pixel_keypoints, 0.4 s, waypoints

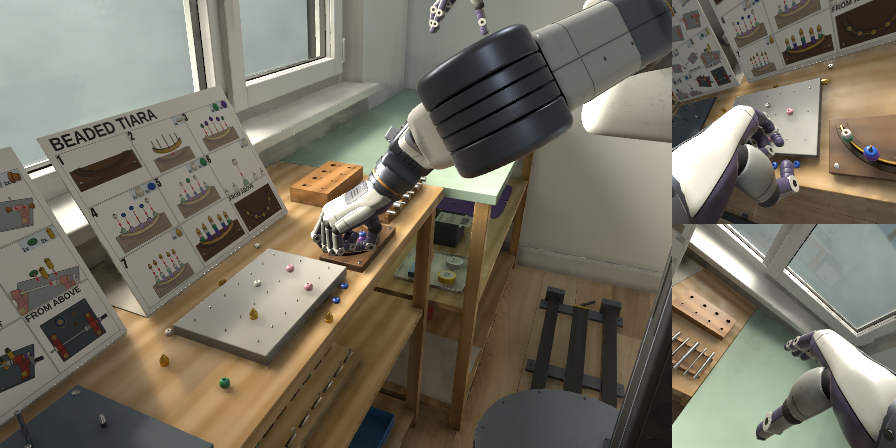R 280 -447 1183, 1 90 44, -89 -19 41, 96, tips 15 -12 123, 21 106 124, 4 106 125, -13 107 122, -28 104 102. L 17 50 845, 1 85 52, 100 -5 7, 10, tips 18 -29 106, 18 -65 108, 7 -44 74, -10 -41 66, -21 -39 60. Base. Camera 475, -1 -90 -44

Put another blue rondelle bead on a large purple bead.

R626131500 L508464476513558484495568466t500500500i500500500m500500500r500500500l500500500 B500500500
